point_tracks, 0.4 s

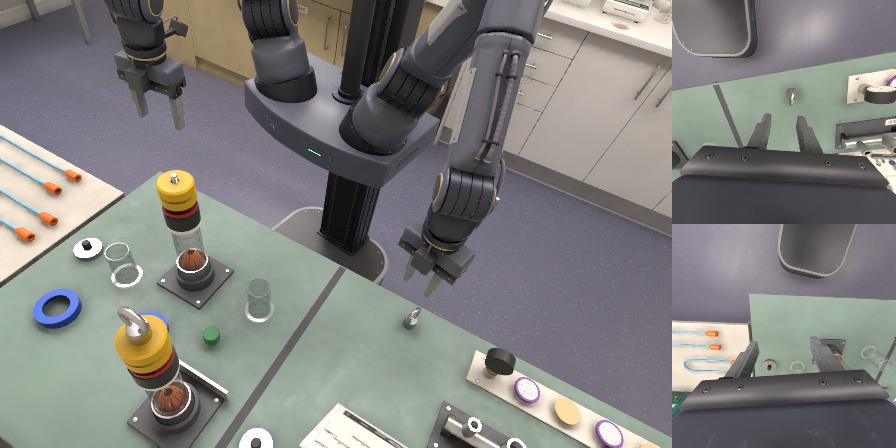R -345 -213 828, -12 65 75, 92 35 -16, 74. L 151 104 758, -13 66 74, 72 57 -38, 36. Camera 762, 12 -66 -74
0: (146.8, 57.3, 0.739)
1: (139.5, 107.8, 0.836)
2: (180.5, 122.5, 0.821)
10: (439.5, 238.9, 0.669)
11: (431.1, 290.5, 0.747)
12: (406.4, 271.1, 0.769)

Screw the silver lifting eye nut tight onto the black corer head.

0: (146.7, 57.4, 0.739)
1: (139.4, 107.9, 0.836)
2: (180.4, 122.5, 0.821)
10: (440.0, 262.8, 0.706)
11: (432.4, 309.8, 0.784)
12: (408.8, 290.8, 0.806)
